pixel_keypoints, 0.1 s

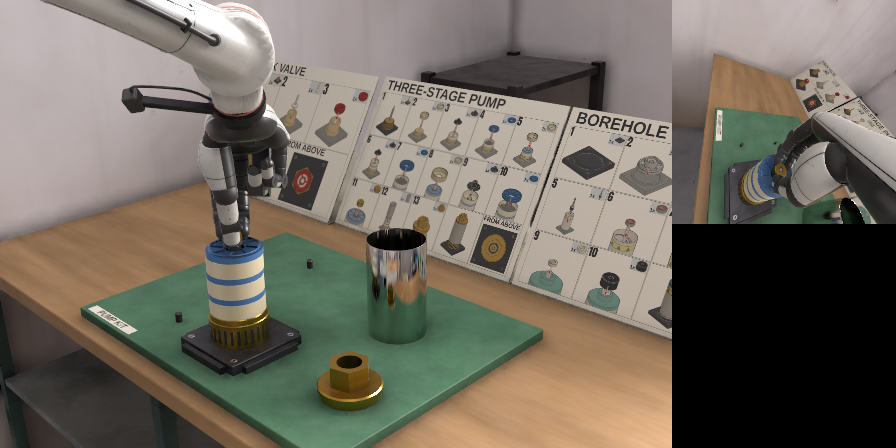R -138 8 1115, 2 94 35, -8 -35 93, 16, tips 21 48 176, 34 85 178, 8 85 177, -14 57 85, -30 57 77. Base. Camera 594, -4 -93 -36

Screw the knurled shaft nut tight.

R388376500393511507397503494t502513496i498493498m500494498r499501497l500501497 B500500500
